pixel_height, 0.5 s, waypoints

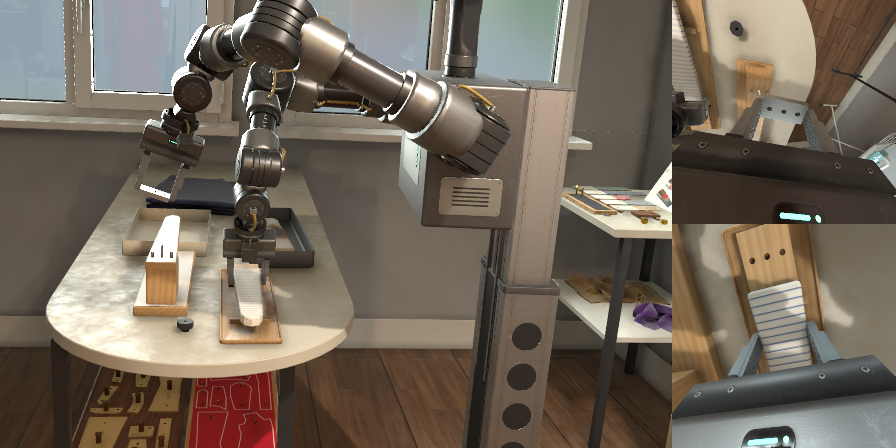R -164 574 1669, -5 94 34, 99 0 15, 61. L -326 342 1495, -33 94 8, -94 -32 -14, 57. Base. Camera 614, 1 25 97, 100 -6 0

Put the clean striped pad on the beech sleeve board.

R246245115491445482489 L156187272500500500490 B500500500
